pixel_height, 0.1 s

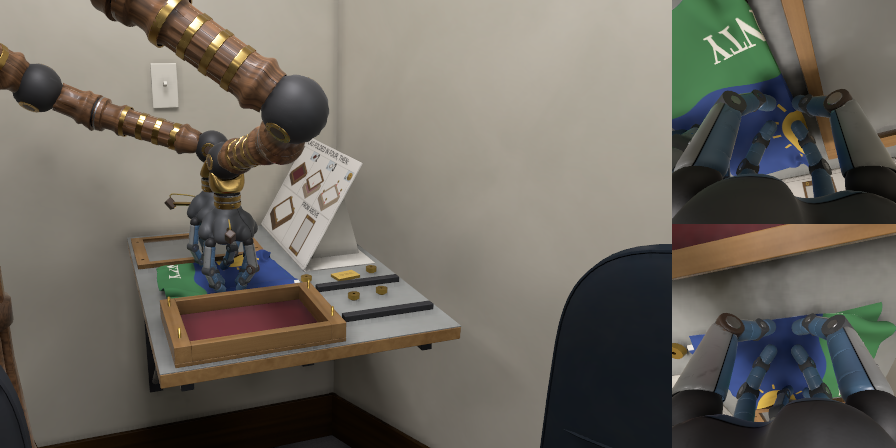R -234 567 1429, 0 100 0, -83 0 56, 40, tips 0 -30 179, 29 0 179, 0 30 178, -29 0 179. L -291 567 1581, 0 100 0, -69 0 72, 40, tips 0 30 179, 29 0 179, 0 -29 179, -29 0 179. Base. Camera 587, 0 29 96, 100 -1 0

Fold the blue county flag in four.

R230282017500500500501t500500500i502500501m500500500r500500500 L216260017500500500501t500500500i500500500m500500500r500500500 B500500500
